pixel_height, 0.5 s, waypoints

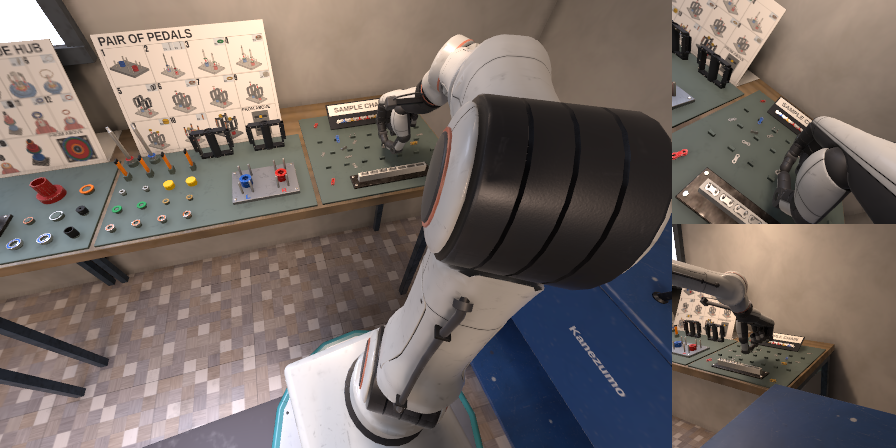R 132 463 638, -6 100 3, -31 -5 95, 0, tips 24 56 154, 26 75 156, 9 61 100, -14 57 90, -29 55 80. Base. Camera 510, -1 78 62, 100 1 0

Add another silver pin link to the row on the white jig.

R405155047499482500500t500502499i500498499m500501500r500500500l500500500 B500500500
